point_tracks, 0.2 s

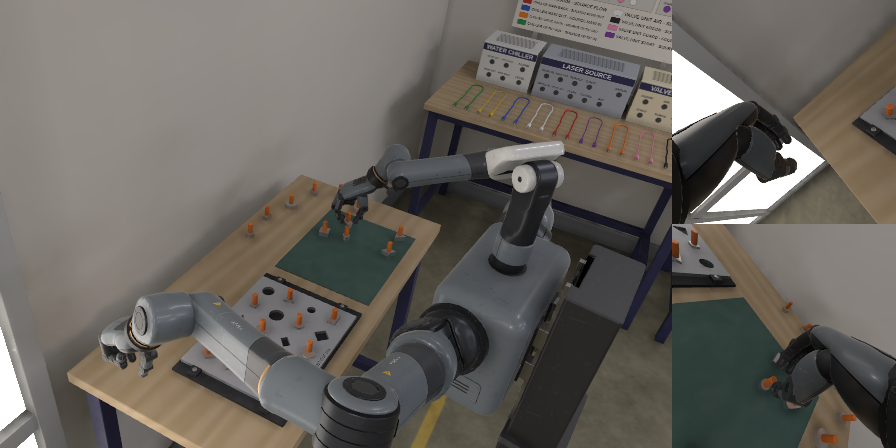R 37 -17 1701, -10 80 59, -99 -14 2, 22, tips 17 28 123, 25 66 125, 6 66 125, -13 40 67. L -357 248 1068, -11 81 58, 82 40 -41, 23, tips 17 -27 124, 25 -66 125, 6 -66 124, -13 -40 66. Base. Camera 1043, 10 -81 -58
0: (353.2, 181.3, 1.630)
1: (355.5, 218.1, 1.700)
2: (340.8, 216.0, 1.701)
3: (0.017, 0.028, 0.123)
4: (0.025, 0.066, 0.125)
5: (0.006, 0.066, 0.125)
6: (-0.013, 0.040, 0.067)
10: (127.8, 313.8, 0.998)
11: (142.4, 368.6, 1.059)
12: (126.0, 356.8, 1.076)
13: (0.017, -0.027, 0.124)
14: (0.025, -0.066, 0.125)
15: (0.006, -0.066, 0.124)
16: (-0.013, -0.040, 0.066)
base: (0.000, 0.000, 0.000)

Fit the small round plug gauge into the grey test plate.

0: (353.0, 182.5, 1.632)
1: (355.3, 219.1, 1.703)
2: (340.6, 217.1, 1.703)
3: (0.017, 0.027, 0.123)
10: (127.9, 313.7, 0.999)
11: (142.4, 368.5, 1.059)
12: (126.0, 356.7, 1.076)
16: (-0.013, -0.041, 0.066)
